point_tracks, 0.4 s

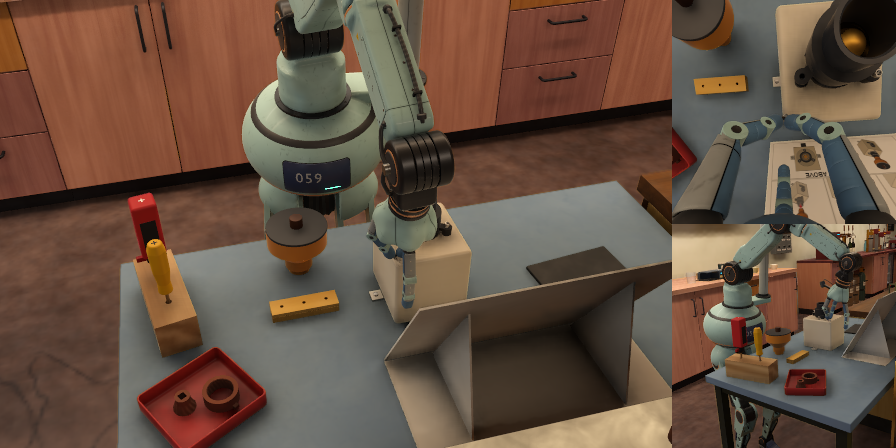R 98 48 1121, -4 51 86, 93 33 -15, 52, tips 0 -10 146, 8 5 146, -71 41 146. Base. Camera 886, -3 -79 -61
0: (405.2, 214.3, 1.018)
1: (374.9, 245.9, 1.127)
2: (417.4, 260.8, 1.116)
3: (0.000, -0.010, 0.146)
4: (0.008, 0.005, 0.146)
5: (-0.071, 0.041, 0.146)
base: (0.000, 0.000, 0.000)

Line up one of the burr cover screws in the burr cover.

0: (405.2, 212.0, 1.015)
1: (374.7, 243.8, 1.124)
2: (417.7, 258.9, 1.113)
4: (0.009, 0.006, 0.146)
5: (-0.071, 0.040, 0.147)
